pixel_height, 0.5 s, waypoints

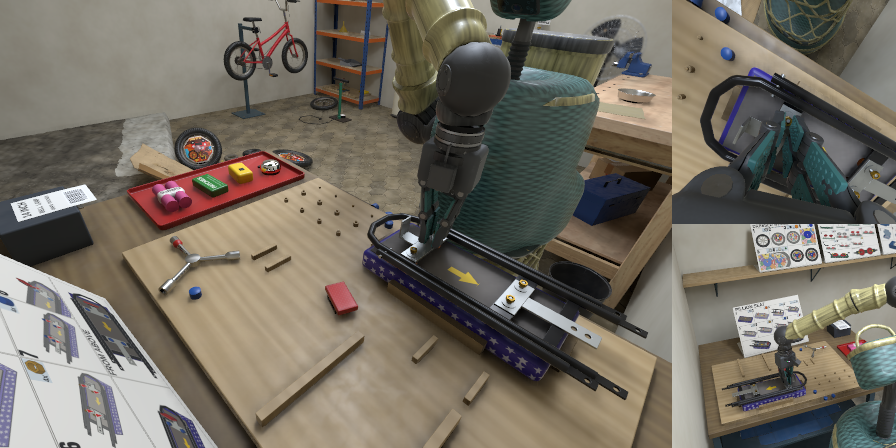R 177 321 467, 0 100 0, 83 0 -55, 9. Camera 415, 3 56 83, 100 -5 0

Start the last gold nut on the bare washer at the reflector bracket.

R432230091500528500498
